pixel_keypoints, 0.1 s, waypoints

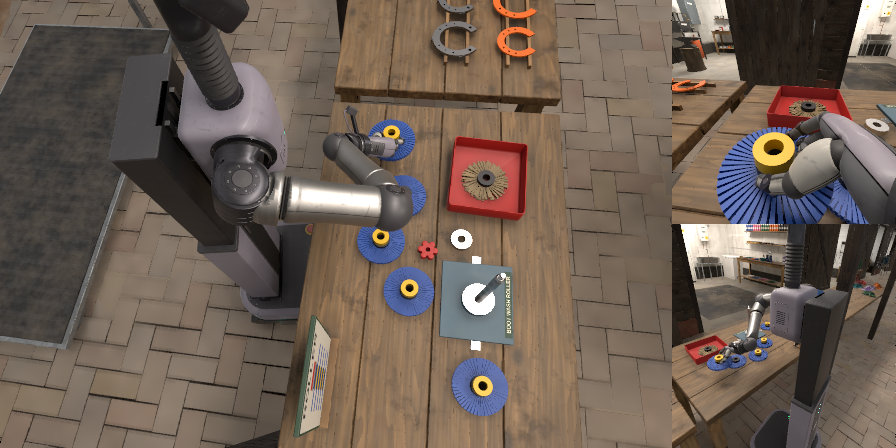R 153 -238 1192, 34 -40 85, 92 33 -21, 27, tips 13 11 105, 13 65 105, 6 37 53, -9 35 48. Base. Camera 1141, -8 -37 -92

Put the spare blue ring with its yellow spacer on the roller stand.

R553409433564390435575398436t501517497i502484497m500500500r500501498 B500500500
